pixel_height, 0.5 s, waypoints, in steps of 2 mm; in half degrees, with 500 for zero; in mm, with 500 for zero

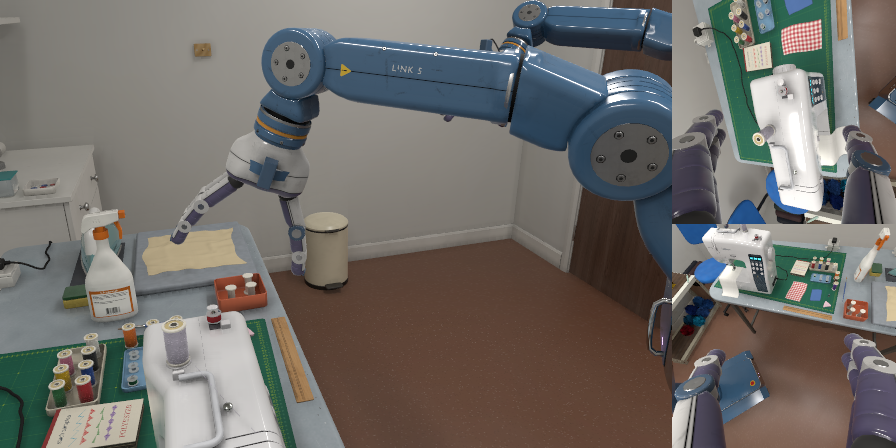R 278 205 1112, -54 73 -42, -58 4 82, 126, tips 0 -75 146, 12 74 147, -12 74 147. L -118 270 613, -36 93 8, 93 36 6, 126, tips 0 75 146, 12 -74 147, -12 -74 147. Camera 1433, 0 37 93, 100 1 0

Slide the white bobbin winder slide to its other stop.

done
